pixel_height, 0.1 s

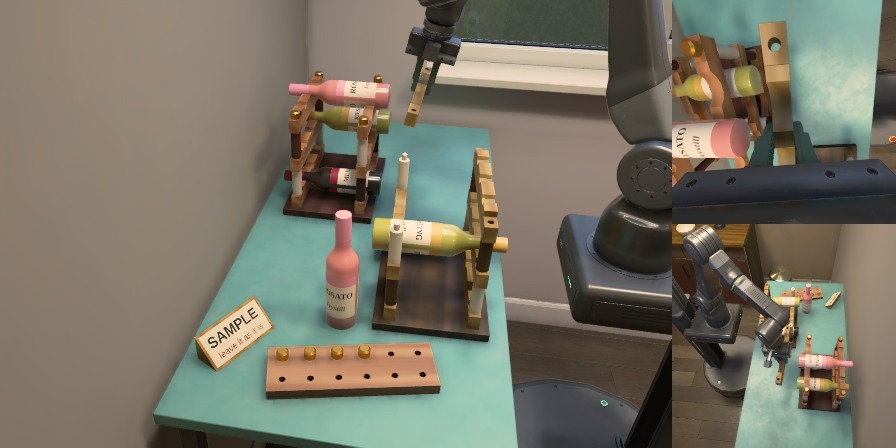R 200 478 1290, -18 98 5, 96 18 -23, 21. Base. Camera 757, 1 55 83, 100 -1 0

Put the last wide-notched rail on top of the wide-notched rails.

R418093282498498497479 B500500500
